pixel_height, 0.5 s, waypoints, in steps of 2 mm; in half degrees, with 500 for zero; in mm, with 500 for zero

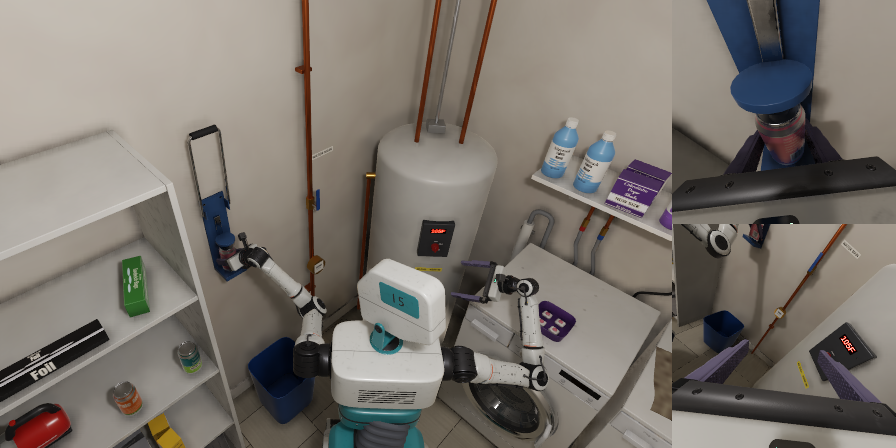R 510 1236 1145, -70 45 55, 38 -42 82, 128. L -424 1241 1254, -62 55 56, 67 0 75, 64. Camera 2290, 1 64 76, 100 -2 0

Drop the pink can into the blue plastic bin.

L236264527498497499496
